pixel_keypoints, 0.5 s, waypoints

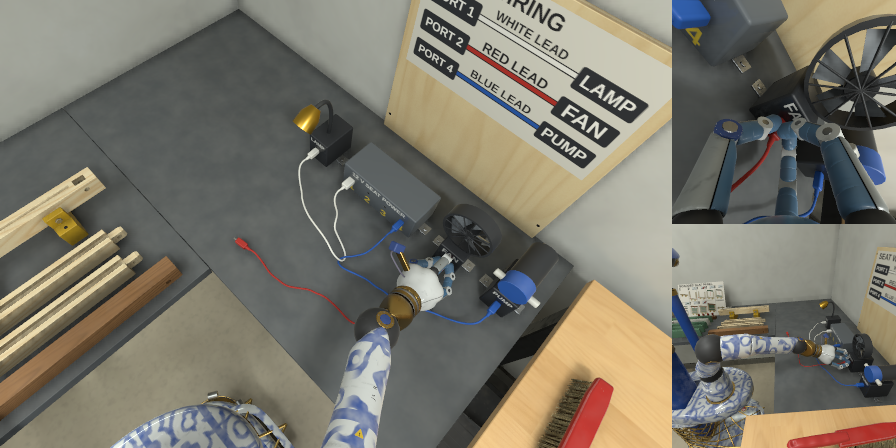R 222 80 829, 62 -37 69, 78 24 -57, 1, tips 0 -12 143, -1 1 137, -5 11 143. Base. Camera 826, 4 -44 -90

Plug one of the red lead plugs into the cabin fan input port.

R577601501596554508614563494t500524486i487491491m525478477 B500500501
